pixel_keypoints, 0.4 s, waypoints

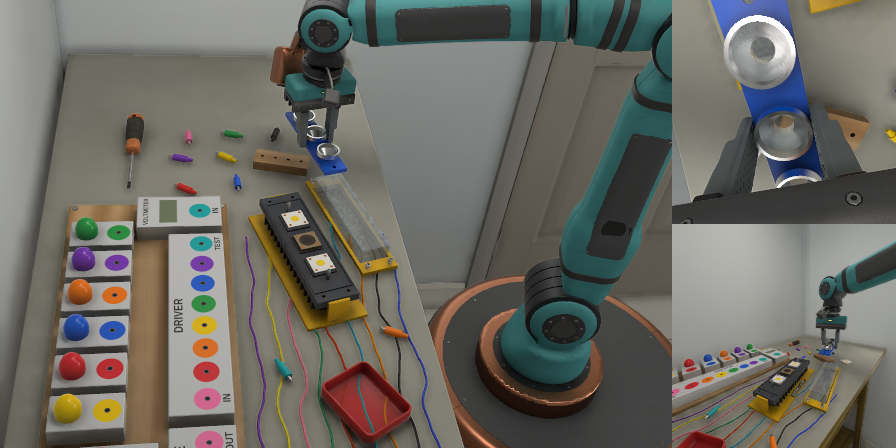R -36 -152 1502, -10 76 65, -91 19 -36, 40. Camera 971, 10 -75 -65

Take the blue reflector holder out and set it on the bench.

R488204591494286585470292589
